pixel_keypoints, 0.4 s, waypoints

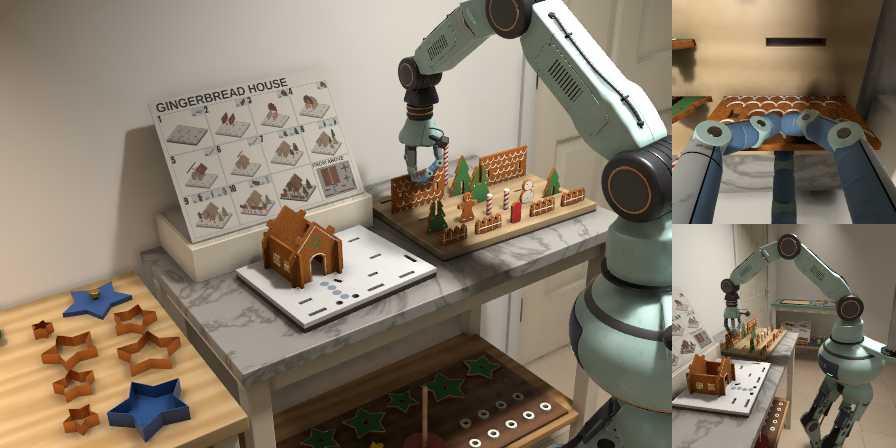R 194 -106 1738, 4 90 44, -100 3 3, 3, tips 0 -10 145, 6 1 144, -11 6 146. Camera 1628, -5 -90 -44

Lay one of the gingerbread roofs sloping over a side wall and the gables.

R577314477582390477574391477t500509495i487496493m517489490
